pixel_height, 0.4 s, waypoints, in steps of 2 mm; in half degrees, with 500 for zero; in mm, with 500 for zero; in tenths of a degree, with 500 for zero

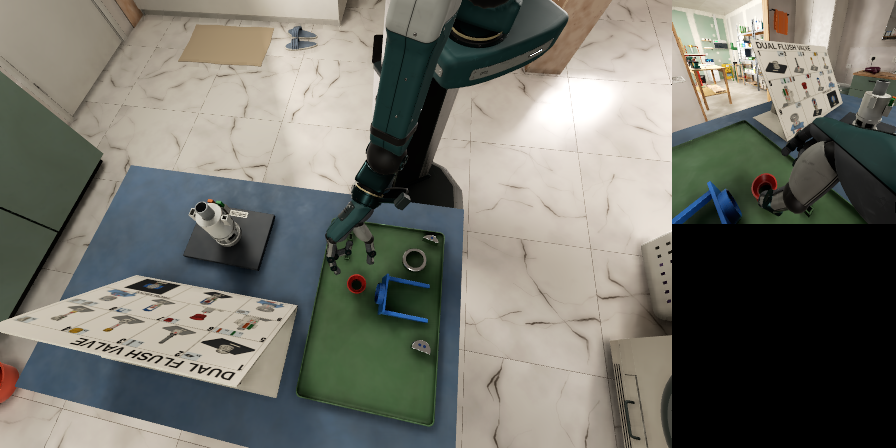R -10 641 186, 17 77 -61, -96 0 -27, 38, tips 15 10 124, 15 83 126, 6 44 74. Base. Camera 1582, -7 91 40, 100 7 0

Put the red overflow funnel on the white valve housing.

R358268459500497500499t500500500i500500500m500500500 B500500500
